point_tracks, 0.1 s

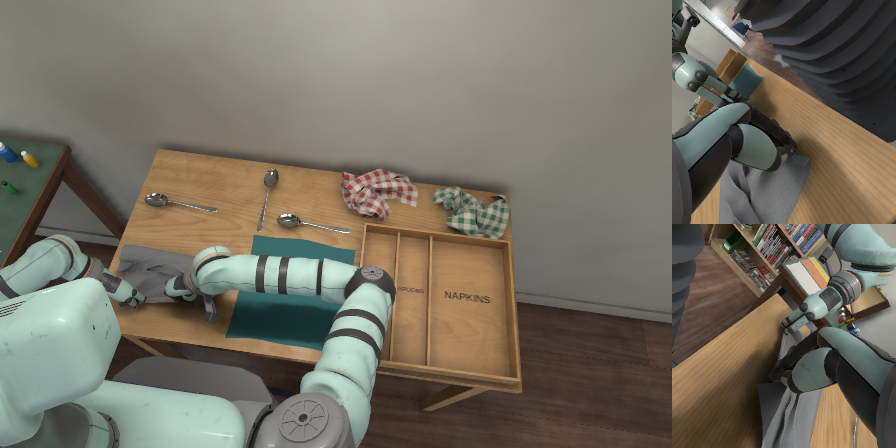R -327 167 955, -4 47 88, -99 -13 3, 0, tips 10 41 102, 17 34 101, 3 47 106. L -466 179 987, -3 47 88, -97 -22 9, 0, tips 11 -41 100, 17 -45 105, 4 -47 105. Base. Camera 985, 3 -47 -88
0: (171.1, 279.3, 0.849)
1: (191.4, 299.2, 0.955)
2: (182.6, 297.9, 0.955)
3: (0.010, 0.041, 0.102)
4: (0.017, 0.034, 0.101)
5: (0.003, 0.047, 0.106)
10: (107.8, 283.4, 0.881)
11: (126.8, 300.5, 0.988)
12: (134.9, 302.6, 0.986)
13: (0.011, -0.041, 0.100)
14: (0.017, -0.045, 0.105)
15: (0.004, -0.047, 0.105)
base: (0.000, 0.000, 0.000)

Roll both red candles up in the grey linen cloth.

0: (171.4, 278.3, 0.848)
1: (191.8, 298.3, 0.953)
2: (182.9, 297.0, 0.954)
3: (0.016, 0.060, 0.090)
4: (0.016, 0.028, 0.097)
5: (0.004, 0.035, 0.100)
10: (106.1, 281.2, 0.875)
11: (125.3, 298.7, 0.982)
12: (133.5, 300.8, 0.980)
13: (0.016, -0.057, 0.092)
14: (0.016, -0.027, 0.096)
15: (0.004, -0.038, 0.100)
